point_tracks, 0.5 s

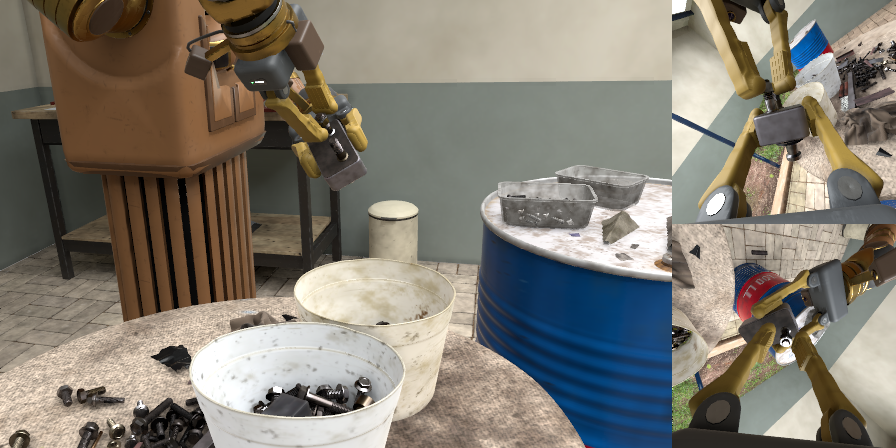R -21 -120 649, 38 50 77, 28 -86 42, 23. L -3 -86 673, 12 41 -90, -86 50 12, 45. Camera 341, -3 -95 -32
0: (265.0, 34.7, 0.556)
1: (310.2, 131.0, 0.640)
2: (321.7, 100.9, 0.658)
10: (322.1, 122.9, 0.782)
11: (308.2, 163.6, 0.677)
12: (356.3, 135.1, 0.670)

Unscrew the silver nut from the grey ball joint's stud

0: (265.5, 34.0, 0.557)
1: (299.1, 119.3, 0.657)
2: (334.1, 110.3, 0.642)
10: (322.0, 122.1, 0.782)
11: (312.4, 159.8, 0.677)
12: (351.6, 136.5, 0.671)
